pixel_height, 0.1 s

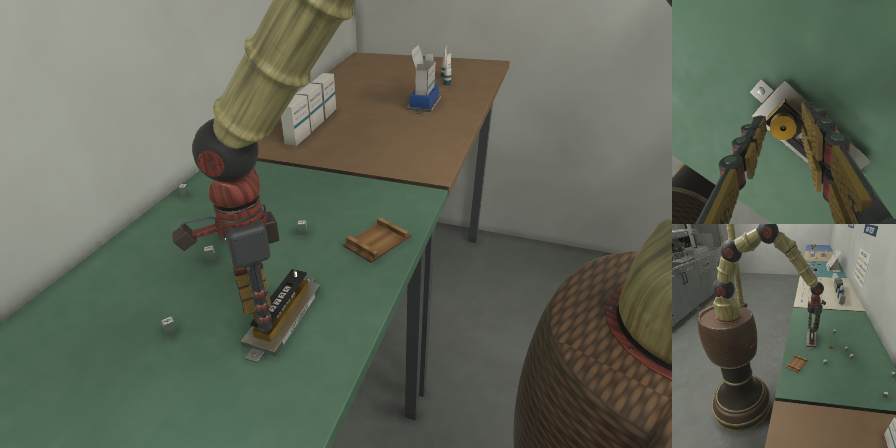R -157 550 575, 0 100 -1, -38 1 93, 38. Base. Camera 618, -4 57 82, 100 7 0

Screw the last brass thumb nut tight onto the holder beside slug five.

R258304076501499503507 B500500500
